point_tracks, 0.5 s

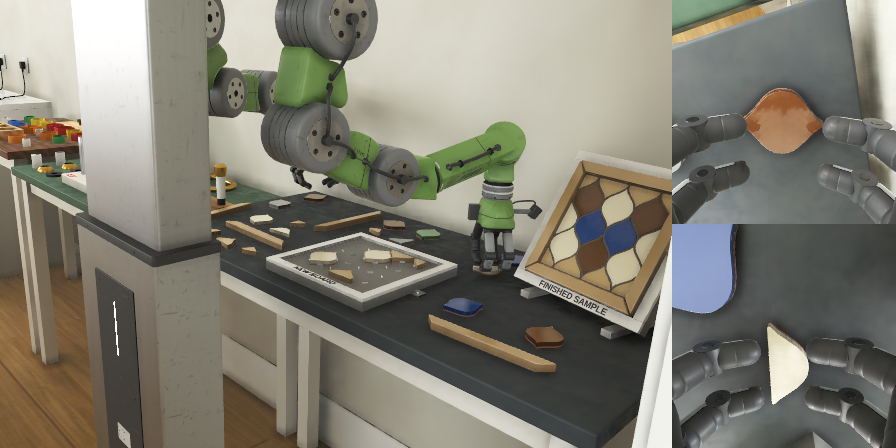R 312 90 1307, -3 96 29, 3 29 -96, 28, tips 18 -22 131, 18 22 131, -18 22 131, -18 -22 131. L -54 -103 1817, -3 96 29, 91 -10 41, 47, tips 18 32 131, 18 -31 131, -18 -31 131, -18 31 131. Base. Camera 463, 3 -96 -29
0: (494.3, 210.6, 1.273)
1: (485.3, 263.4, 1.330)
2: (491.4, 271.7, 1.285)
3: (0.018, -0.022, 0.131)
4: (0.018, 0.022, 0.131)
5: (-0.018, 0.022, 0.131)
6: (-0.018, -0.022, 0.131)
10: (316.6, 144.4, 1.783)
11: (326.5, 185.7, 1.831)
12: (304.9, 187.4, 1.803)
13: (0.018, 0.032, 0.131)
14: (0.018, -0.031, 0.131)
15: (-0.018, -0.031, 0.131)
16: (-0.018, 0.031, 0.131)
base: (0.000, 0.000, 0.000)

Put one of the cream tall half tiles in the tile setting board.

0: (493.9, 211.9, 1.274)
1: (485.8, 265.5, 1.325)
2: (490.4, 271.8, 1.291)
3: (0.018, -0.015, 0.131)
4: (0.018, 0.017, 0.131)
5: (-0.018, 0.017, 0.131)
6: (-0.018, -0.016, 0.131)
10: (316.5, 144.3, 1.783)
11: (326.5, 185.6, 1.831)
12: (304.8, 187.4, 1.803)
14: (0.018, -0.030, 0.131)
16: (-0.018, 0.032, 0.130)
